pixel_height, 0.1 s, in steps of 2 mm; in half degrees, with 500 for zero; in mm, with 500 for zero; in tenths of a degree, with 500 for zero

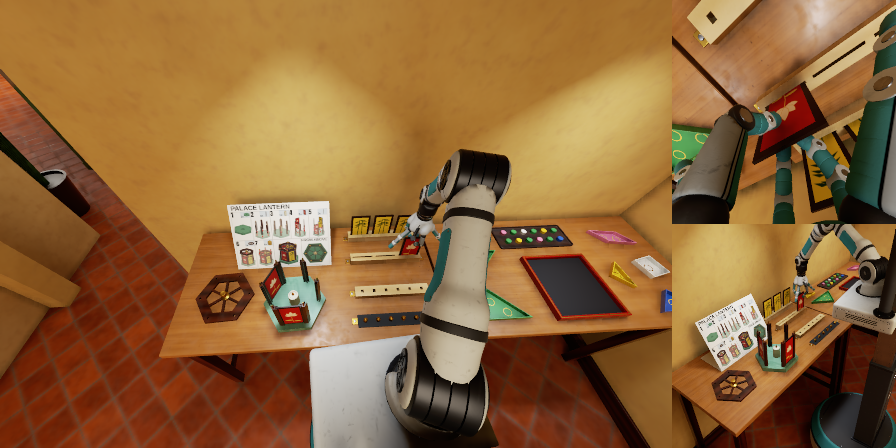R 333 848 627, 0 100 0, -6 0 100, 22, tips 0 -19 146, 113 -37 129, 11 15 147, -11 15 147, -111 -36 131. Base. Camera 1816, 0 76 64, 100 0 0

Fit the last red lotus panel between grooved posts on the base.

R413240480501500500501t500500500i500500500m500500500r500500500l498499498
